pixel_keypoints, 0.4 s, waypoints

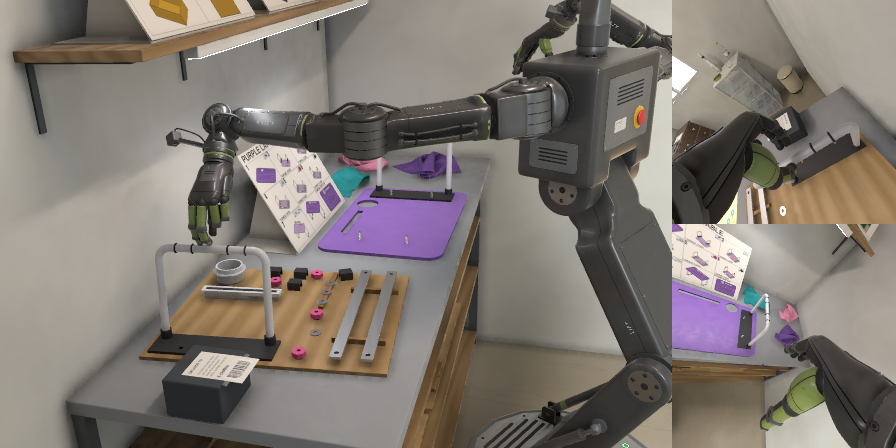R 548 -419 1915, 5 93 36, -70 -23 67, 96, tips 15 -12 123, 21 106 124, 4 106 125, -13 107 122, -28 104 102. L -249 20 1354, 5 93 37, 20 -37 91, 28, tips 15 -25 124, 24 -69 125, 6 -68 125, -10 -40 66, -21 -39 59. Base. Camera 742, -5 -93 -36

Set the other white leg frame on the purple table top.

R699205500 L367447508378526505370539510t500500501i500501500m500500500r500500500l500500500 B500499500
